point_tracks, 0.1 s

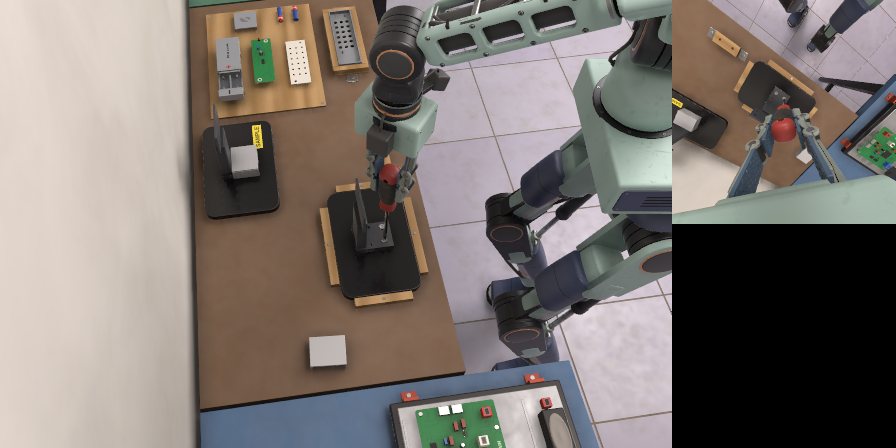R 83 -63 988, 2 52 85, 85 44 -29, 31. Base. Camera 1809, -2 -52 -85
0: (393.0, 132.0, 0.885)
1: (374.4, 175.1, 0.995)
2: (403.1, 189.1, 0.980)
base: (0.000, 0.000, 0.000)

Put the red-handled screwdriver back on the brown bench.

0: (393.2, 130.2, 0.881)
1: (383.2, 177.9, 0.986)
2: (394.6, 183.5, 0.980)
